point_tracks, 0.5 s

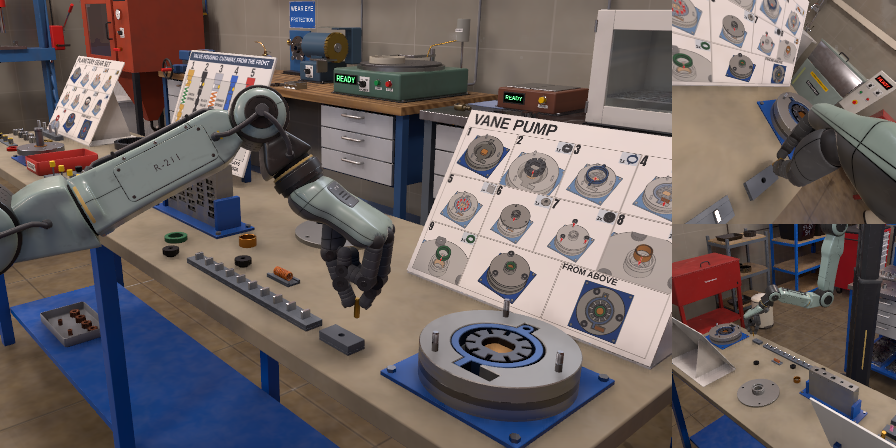R 28 94 859, 1 95 31, 95 9 -30, 0, tips 20 45 148, 22 67 150, 8 53 79, -14 49 71. Base. Camera 430, 0 -95 -31
0: (356.9, 207.2, 0.821)
1: (349.2, 293.9, 0.862)
2: (363.8, 295.7, 0.856)
3: (0.020, 0.045, 0.148)
4: (0.022, 0.067, 0.150)
5: (0.008, 0.053, 0.079)
6: (-0.014, 0.049, 0.071)
base: (0.000, 0.000, 0.000)

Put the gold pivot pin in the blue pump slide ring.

0: (451.3, 186.6, 0.790)
1: (438.5, 277.9, 0.829)
2: (454.6, 279.0, 0.826)
3: (0.021, 0.053, 0.146)
4: (0.023, 0.058, 0.147)
5: (0.008, 0.054, 0.076)
6: (-0.014, 0.052, 0.068)
